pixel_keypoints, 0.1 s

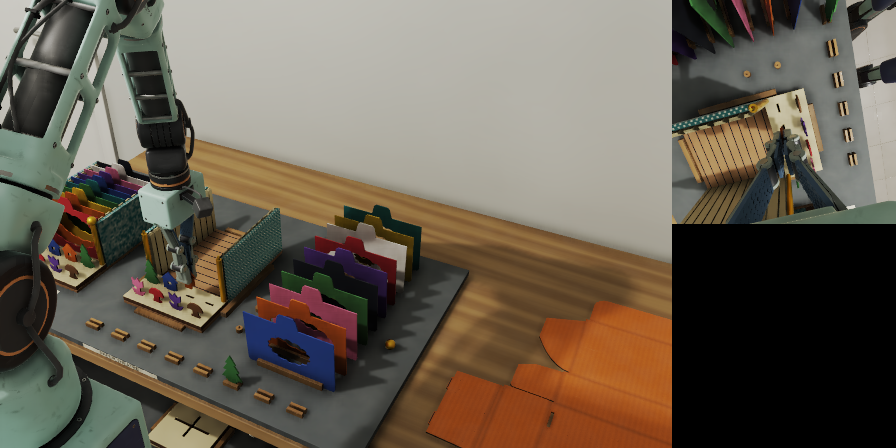R -263 82 1185, 1 83 56, -47 50 -73, 2. Base. Camera 1620, 0 -83 -56

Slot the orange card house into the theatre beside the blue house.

R342492505354572504348581507
